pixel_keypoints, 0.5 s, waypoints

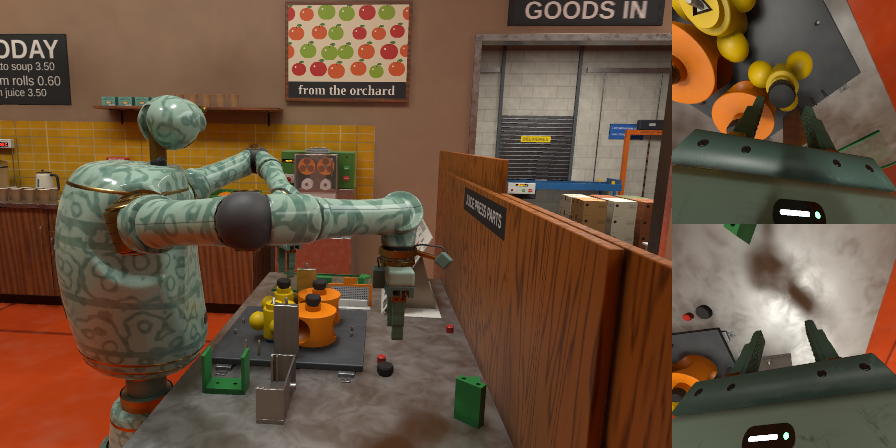R 110 192 908, -2 99 16, 1 16 -99, 57. L -145 136 1412, -2 98 17, -50 -16 85, 53. Base. Camera 1418, 2 -99 -17

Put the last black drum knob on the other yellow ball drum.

R553602683542669671562688688 L471470585465523582475529586 B500500500
